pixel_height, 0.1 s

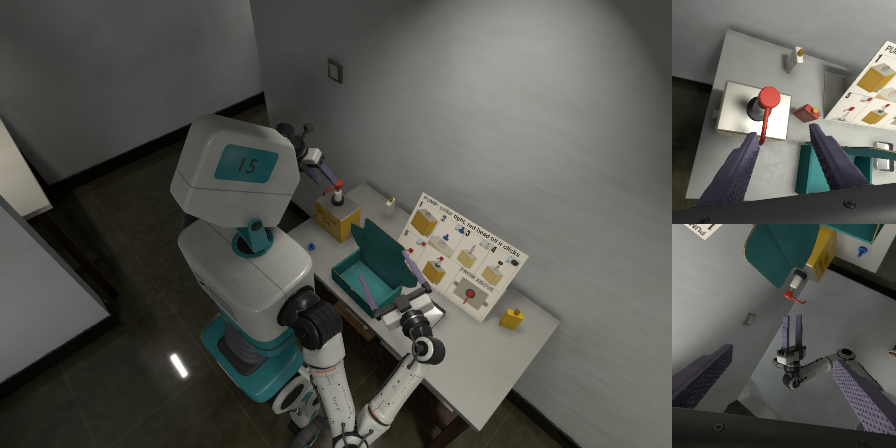R 134 876 584, -32 7 94, -87 38 -32, 128. L -35 925 992, 49 86 13, 79 -38 -48, 64. Base. Camera 1252, 0 76 65, 100 0 0

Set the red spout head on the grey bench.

R383267376 L328177323527519515500 B500500500
